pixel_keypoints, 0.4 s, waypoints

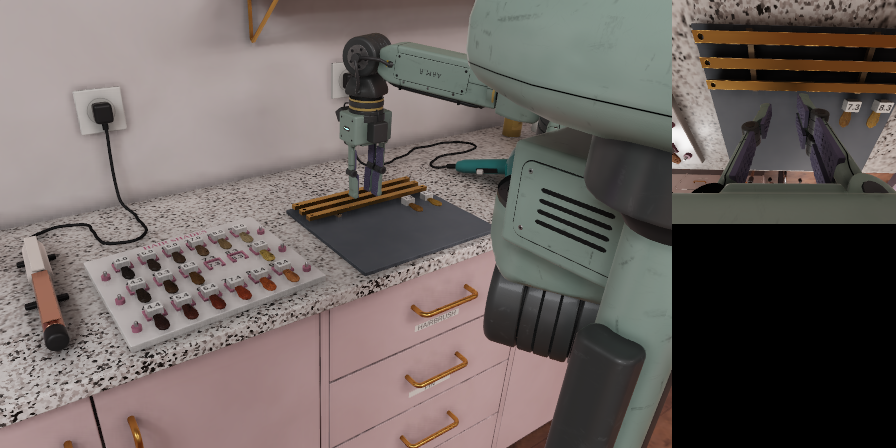R 53 -74 1050, -1 90 44, 84 -23 49, 32. Base. Camera 476, 1 -89 -45

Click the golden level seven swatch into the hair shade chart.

R568348539554439538574431538 B499500500
